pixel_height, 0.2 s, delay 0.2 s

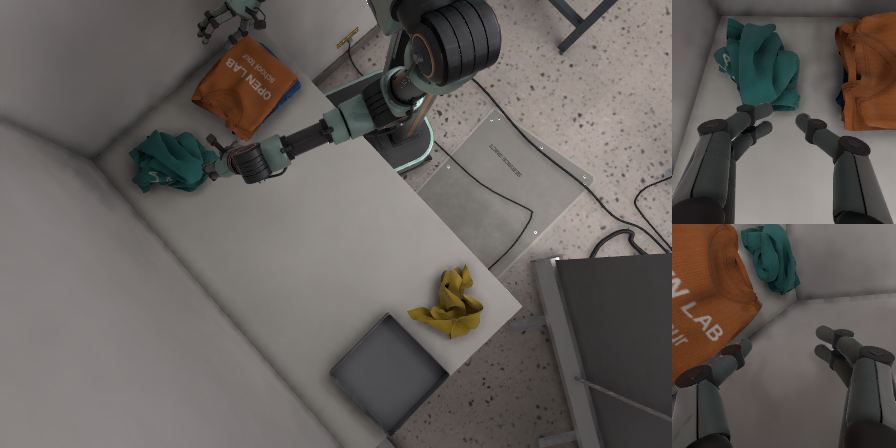R -293 1128 581, -70 49 -52, -45 -87 -21, 70, tips 0 -45 145, 12 43 146, -12 43 146. L -299 1190 292, -53 81 24, 62 18 76, 25, tips 0 22 146, 12 -21 147, -12 -20 147. Base. Camera 1322, 0 99 10, 100 0 0

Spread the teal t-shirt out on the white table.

R216039194500500500501t500499500i500500500m500500500 L216157095501501507501t500500500i500500500m500500500 B500500500
